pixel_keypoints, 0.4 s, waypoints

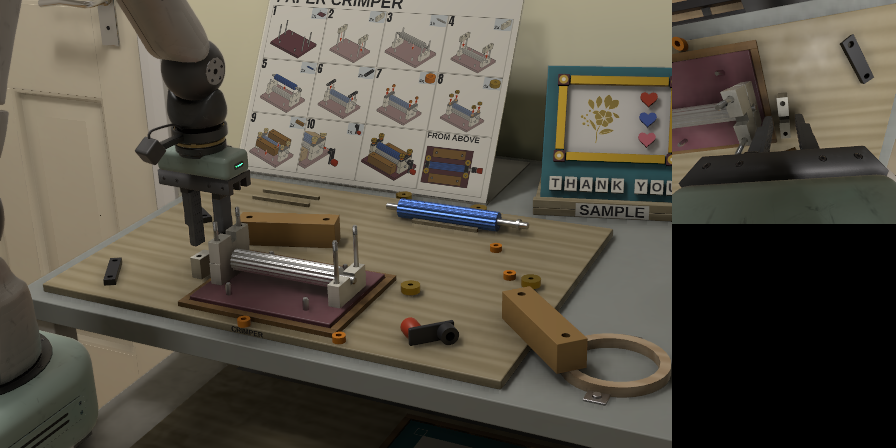R -162 18 1440, 5 92 38, -86 -15 49, 32. Camera 611, -5 -92 -38

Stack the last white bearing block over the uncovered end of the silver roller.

R366405504391541504359530504
